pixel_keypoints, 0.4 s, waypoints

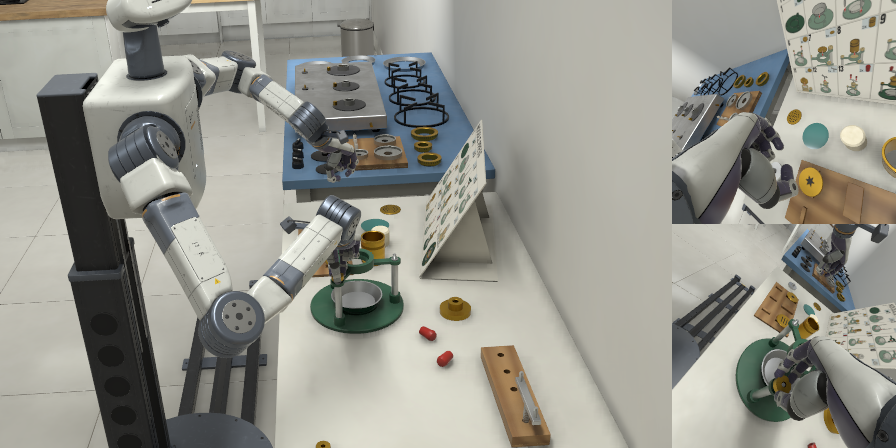R -1 110 1735, 3 88 47, 4 -47 88, 15, tips 10 31 123, 23 59 125, 0 62 125, -10 43 56, -22 42 51. L 17 -117 2101, 4 88 47, -67 37 -64, 12, tips 17 -28 107, 17 -66 108, 7 -44 74, -10 -40 66, -21 -39 59. Base. Camera 1047, -4 -88 -47

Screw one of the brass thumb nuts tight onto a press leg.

R499501500500576504502569496t510538480i497480491m505480489r500500500l501500500 L504370500502435502508431499t500500500i500500500m500500500r500500500l500500499 B500500500
